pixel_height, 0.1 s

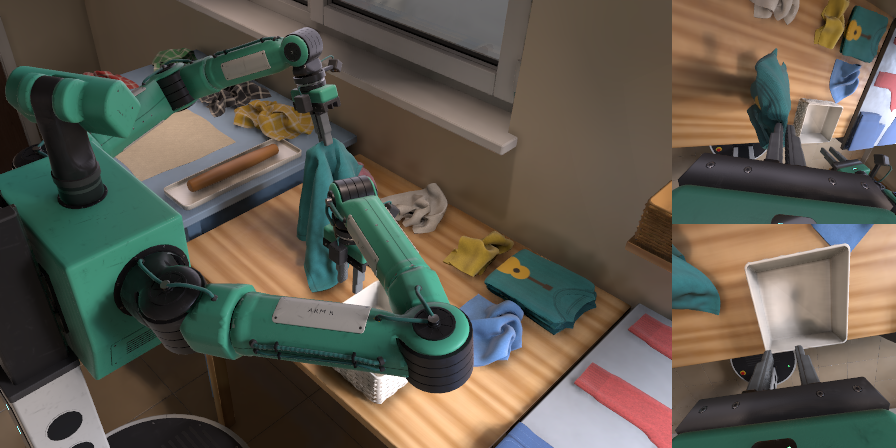R 27 905 955, -1 100 0, 68 1 -73, 32. L -25 765 1269, 23 94 -25, 64 -34 -69, 4. Base. Camera 1114, 0 62 78, 100 0 0

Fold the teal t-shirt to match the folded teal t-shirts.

R348275208500500500500 L313145315500500500496 B500500500
